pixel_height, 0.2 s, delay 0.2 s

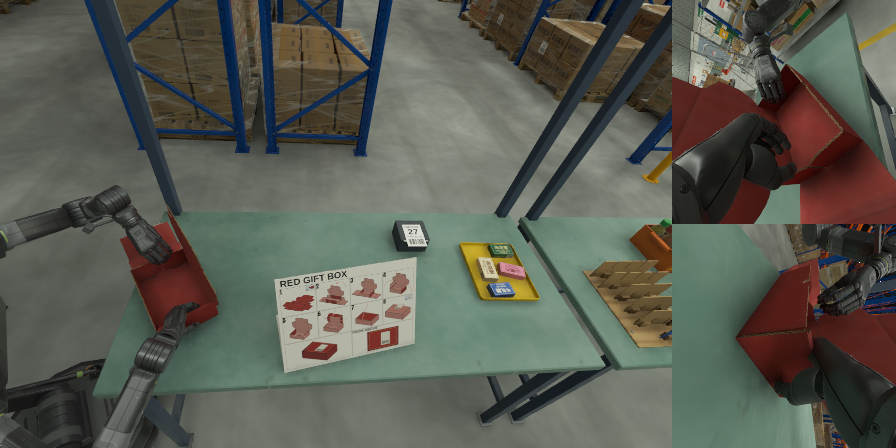R -351 985 504, 44 77 45, -58 -14 80, 6, tips 15 39 124, 21 60 123, 4 61 124, -12 62 122, -27 64 110. L -503 902 684, 23 96 19, -61 -1 79, 21, tips 15 -29 124, 21 -65 125, 4 -64 125, -12 -64 122, -27 -67 109. Base. Camera 1014, 7 71 70, 100 -9 0

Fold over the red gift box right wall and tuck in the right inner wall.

R195323014503499496494t502517493i500499500m500498499r501497499l500497499 L157255117497499503499t500500500i500500500m500500500r500501500l500500500 B500500500
